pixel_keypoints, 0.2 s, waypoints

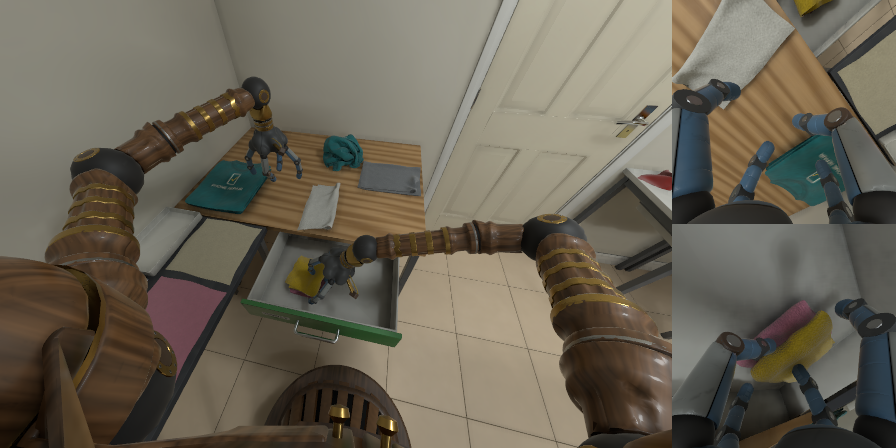R -58 198 861, -52 44 73, -81 -52 -26, 41, tips 0 -29 178, 102 0 179, 0 32 180, -88 0 179. L -234 -200 871, 0 66 76, -15 75 -65, 45, tips 0 30 179, 90 0 179, 0 -34 179, -91 0 179. Base. Head 11 49. Camera 1485, 0 -65 -76

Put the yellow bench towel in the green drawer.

R502559485494580489477567485t500500500i501500500m500502500r500500500 L432380500437431495443414504t500501501i501500500m500500500r500500500 B500500500
